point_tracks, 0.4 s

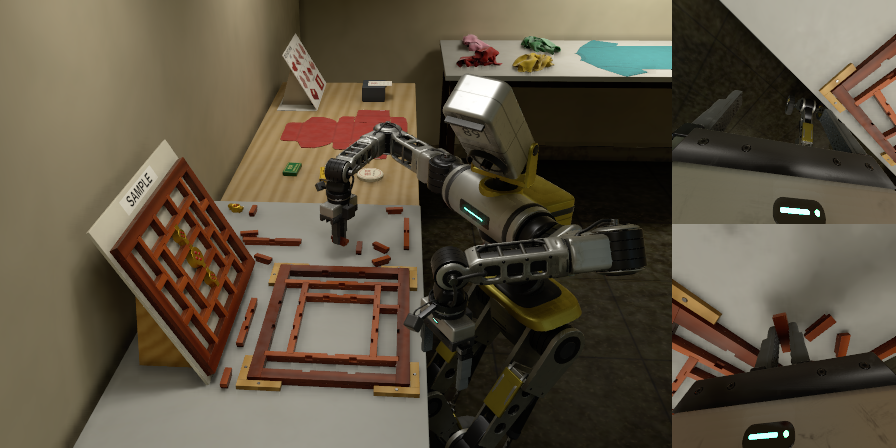R 10 40 1957, 2 88 48, 63 -38 67, 15. L 201 260 1292, 2 88 48, -42 -43 80, 110. Base. Camera 1028, -2 -88 -48
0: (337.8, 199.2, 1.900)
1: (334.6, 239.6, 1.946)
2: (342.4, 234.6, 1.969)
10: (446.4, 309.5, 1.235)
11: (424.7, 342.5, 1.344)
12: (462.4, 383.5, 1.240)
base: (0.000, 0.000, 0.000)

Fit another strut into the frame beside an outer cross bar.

0: (347.7, 214.7, 1.819)
1: (346.5, 255.6, 1.869)
2: (350.2, 252.2, 1.884)
10: (446.4, 309.7, 1.235)
11: (424.6, 342.6, 1.344)
12: (462.4, 383.7, 1.240)
